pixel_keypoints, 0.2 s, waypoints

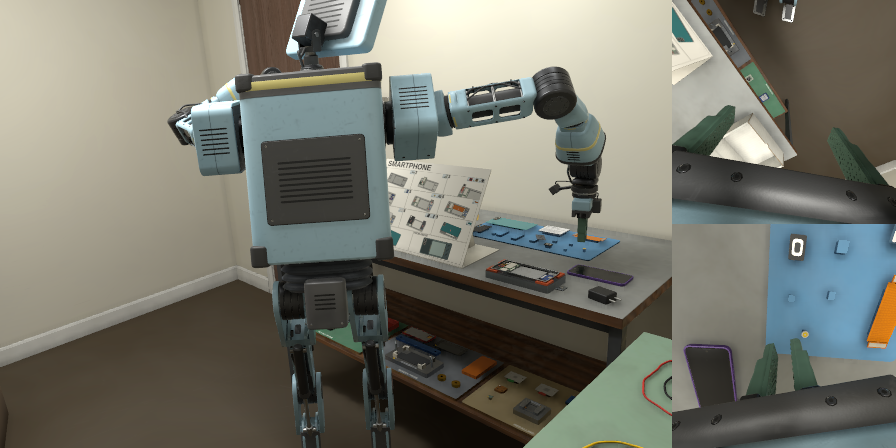R 712 36 1579, 9 95 30, 51 -30 81, 17. L -188 -271 1815, 9 95 29, -100 7 7, 110. Base. Camera 613, -9 -95 -29

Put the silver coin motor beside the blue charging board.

R748459514745521514747515513 L439323500 B500500500
